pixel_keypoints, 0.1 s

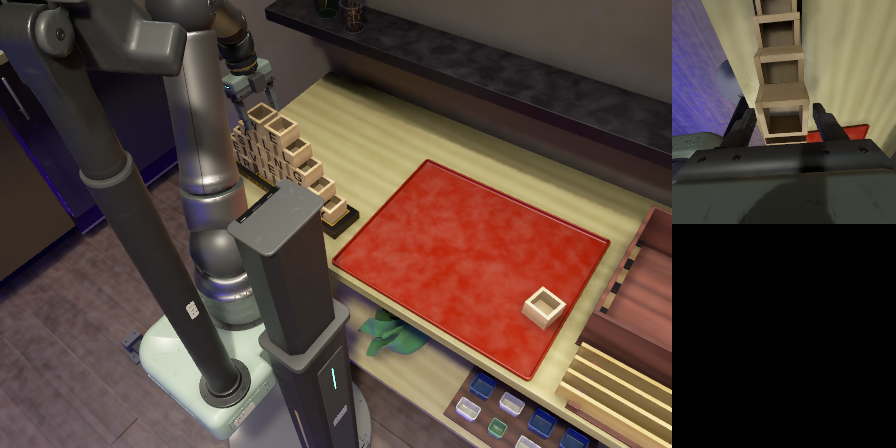R -177 -257 1273, 22 73 65, 68 -59 43, 74. Base. Camera 1795, -7 -64 -76

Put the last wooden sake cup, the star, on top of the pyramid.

R408258487 B500500500
